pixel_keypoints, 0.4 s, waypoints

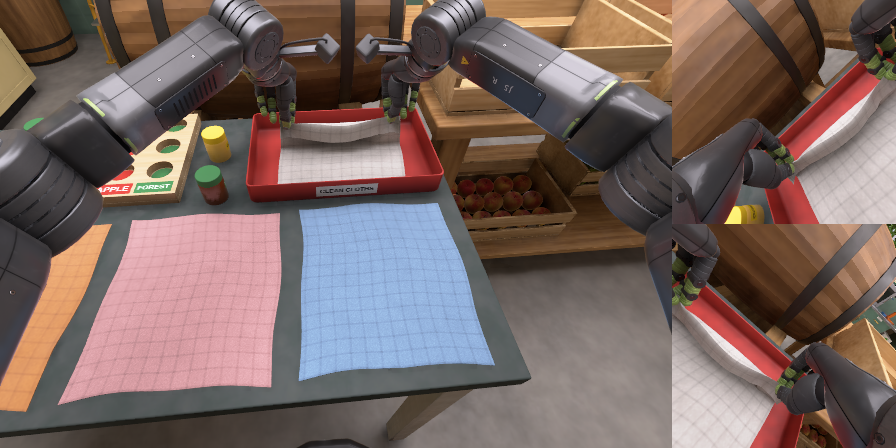R 106 -210 644, -1 63 78, -21 -76 61, 0, tips 16 43 122, 16 56 126, 4 53 124, -13 49 122, -27 50 109. L -93 -200 632, -1 63 78, -6 77 -63, 0, tips 15 -38 125, 21 -51 126, 5 -49 125, -12 -47 121, -28 -48 109. Base. Head -3 42. Camera 444, 1 -63 -78

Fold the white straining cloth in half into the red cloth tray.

R558257569551349561548341559t504525487i503481492m500493496r500500500l500501500 L445262571452354562454345561t504466483i498520491m500507496r500499500l500500500 B500500500
